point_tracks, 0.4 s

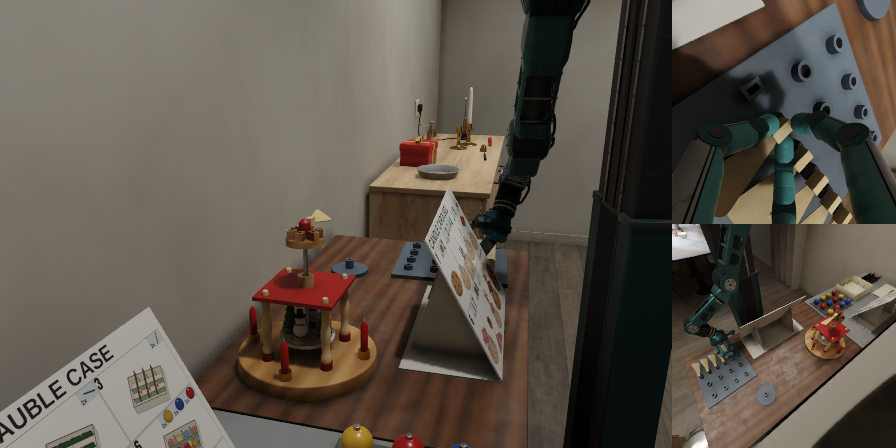R 341 89 1614, -59 72 38, -16 -56 81, 13, tips 0 -14 153, 14 8 153, -12 7 153. Base. Camera 612, -1 -96 -29
0: (493.4, 224.0, 1.569)
1: (464.8, 260.0, 1.601)
2: (460.6, 252.5, 1.628)
3: (0.000, -0.014, 0.153)
4: (0.014, 0.008, 0.153)
5: (-0.012, 0.007, 0.153)
base: (0.000, 0.000, 0.000)

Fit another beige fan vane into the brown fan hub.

0: (493.5, 222.3, 1.568)
1: (464.0, 256.9, 1.605)
2: (461.5, 252.4, 1.621)
3: (0.000, -0.010, 0.151)
5: (-0.006, 0.003, 0.150)
